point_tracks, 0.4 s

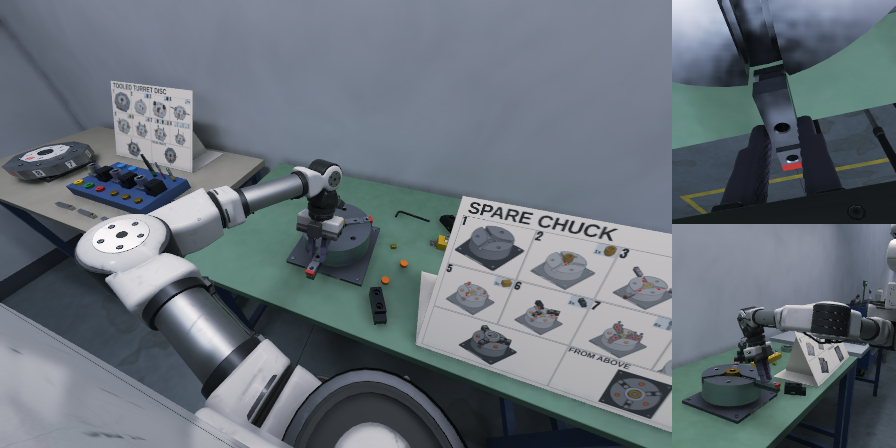R -52 87 617, -12 90 43, 94 24 -25, 22. Base. Camera 615, 0 -72 -70
0: (319.9, 214.9, 0.565)
1: (309.2, 252.6, 0.622)
2: (323.1, 256.8, 0.611)
base: (0.000, 0.000, 0.000)

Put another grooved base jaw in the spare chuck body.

0: (321.3, 212.8, 0.570)
1: (314.0, 251.5, 0.623)
2: (320.7, 253.5, 0.618)
